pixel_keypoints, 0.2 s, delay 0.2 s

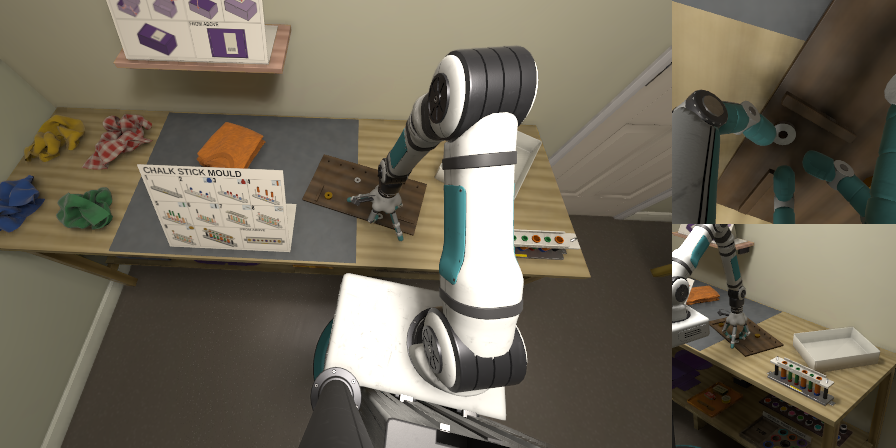R 157 -38 973, 0 43 90, 66 -67 32, 31, tips 0 -24 133, 113 -37 129, 14 19 132, -14 19 133, -113 -36 129. Base. Head 12 64. Camera 895, 0 -44 -90

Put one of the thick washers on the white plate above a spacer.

R548456503537492501548475505t500499500i501500499m500500500r500500500l500500500 E500500
